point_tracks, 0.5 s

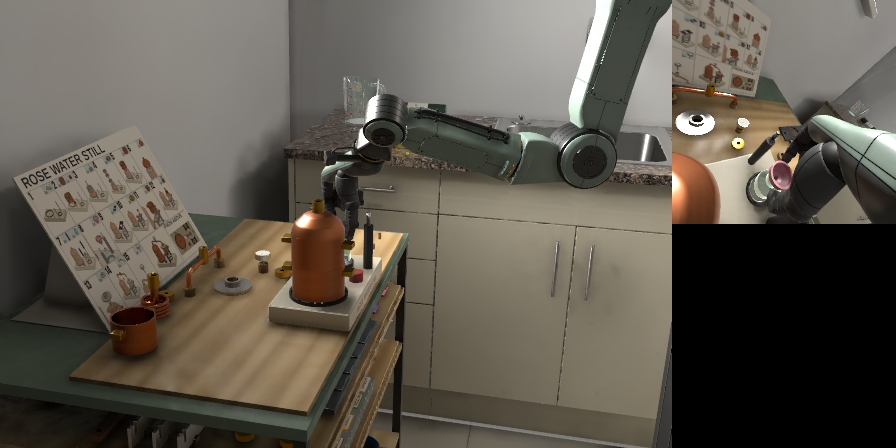R 9 1 1552, -2 93 37, -43 -34 84, 29, tips 19 23 148, 20 90 150, 8 52 87, -13 48 78. Base. Camera 1504, 1 -94 -33
0: (340.9, 163.1, 1.508)
1: (345.2, 228.2, 1.531)
2: (334.0, 219.3, 1.573)
3: (0.019, 0.023, 0.148)
4: (0.020, 0.090, 0.150)
5: (0.008, 0.052, 0.087)
6: (-0.013, 0.048, 0.078)
base: (0.000, 0.000, 0.000)

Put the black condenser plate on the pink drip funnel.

0: (341.0, 155.6, 1.503)
1: (345.4, 221.0, 1.526)
2: (333.9, 212.2, 1.568)
3: (0.020, 0.023, 0.148)
4: (0.020, 0.089, 0.150)
5: (0.008, 0.052, 0.090)
6: (-0.013, 0.049, 0.080)
